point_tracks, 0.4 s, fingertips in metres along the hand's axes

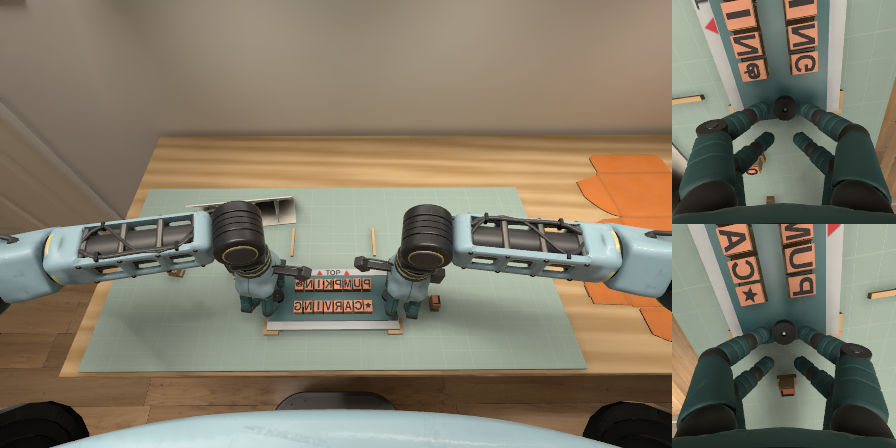R 120 136 606, 0 54 84, 14 -83 53, 27, tips 18 -22 131, 19 22 131, -19 19 130, -19 -19 130. L -131 132 607, 0 54 84, -14 83 -53, 29, tips 18 22 131, 19 -22 131, -19 -18 130, -19 18 130. Base. Head 0 57. Camera 1430, 0 -54 -84
0: (410.3, 267.8, 0.505)
1: (397.1, 305.9, 0.593)
2: (398.0, 282.4, 0.619)
3 thumb: (0.018, -0.022, 0.131)
4 index: (0.019, 0.022, 0.131)
5 middle: (-0.019, 0.019, 0.130)
6 ring: (-0.019, -0.019, 0.130)
10: (253.8, 264.8, 0.506)
11: (263.9, 303.7, 0.594)
12: (270.3, 279.7, 0.621)
13 thumb: (0.018, 0.022, 0.131)
14 index: (0.019, -0.022, 0.131)
15 middle: (-0.019, -0.018, 0.130)
16 ring: (-0.019, 0.018, 0.130)
base: (0.000, 0.000, 0.000)
head: (0.000, 1.001)

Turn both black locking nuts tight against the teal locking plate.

0: (405.3, 258.4, 0.513)
1: (403.8, 293.1, 0.606)
2: (383.4, 278.3, 0.623)
4 index: (0.019, 0.022, 0.132)
5 middle: (-0.019, 0.023, 0.131)
6 ring: (-0.019, -0.022, 0.131)
10: (256.2, 275.2, 0.497)
11: (278.5, 308.2, 0.591)
12: (260.7, 292.5, 0.607)
13 thumb: (0.019, 0.023, 0.131)
14 index: (0.019, -0.023, 0.131)
15 middle: (-0.019, -0.022, 0.131)
16 ring: (-0.019, 0.022, 0.131)
